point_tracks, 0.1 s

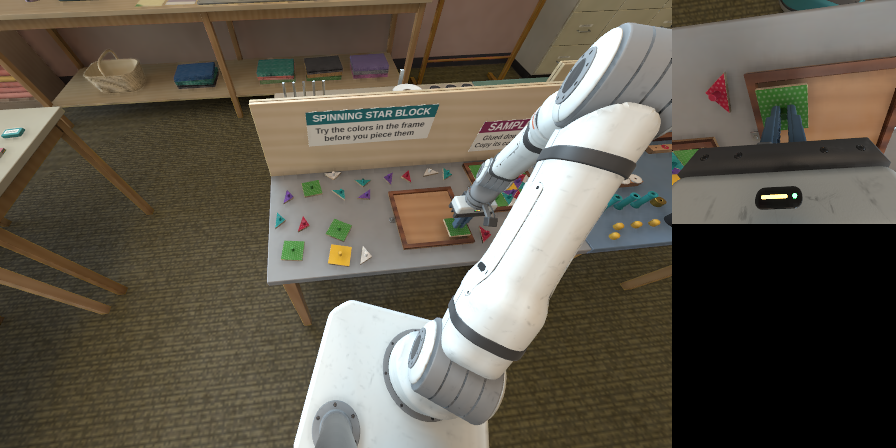R 394 0 816, 0 54 84, -100 7 -5, 9. Base. Camera 736, 0 -54 -84
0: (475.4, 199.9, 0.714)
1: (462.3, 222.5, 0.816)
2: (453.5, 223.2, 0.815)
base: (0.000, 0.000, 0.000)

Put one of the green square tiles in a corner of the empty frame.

0: (474.6, 200.3, 0.717)
1: (460.3, 223.0, 0.818)
2: (454.3, 223.4, 0.817)
